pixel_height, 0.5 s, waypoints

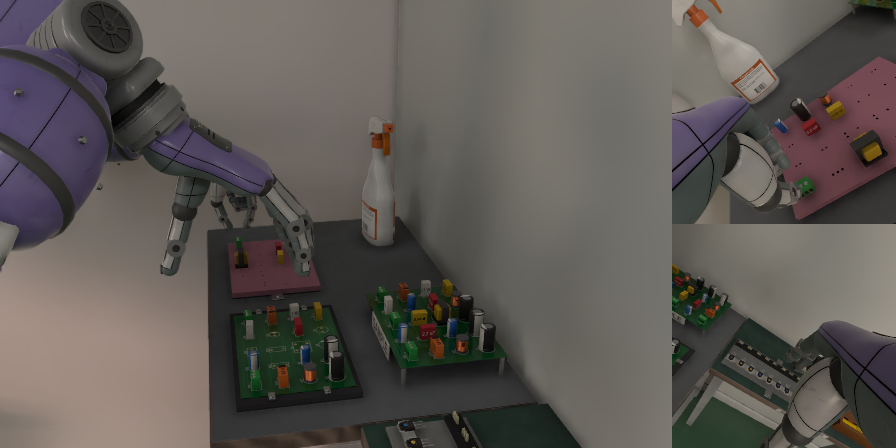R -95 261 576, 0 100 0, 99 0 15, 96, tips 15 -12 123, 21 106 124, 4 106 125, -13 107 122. L -194 482 1232, 5 100 1, -98 5 -18, 8, tips 15 -30 125, 15 -63 126, 6 -44 75, -10 -40 66. Base. Camera 546, 0 37 93, 100 1 0

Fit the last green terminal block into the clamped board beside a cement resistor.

R234258285 L237235036500501501500t500500500i500499500m500500500r500500500 B500500500
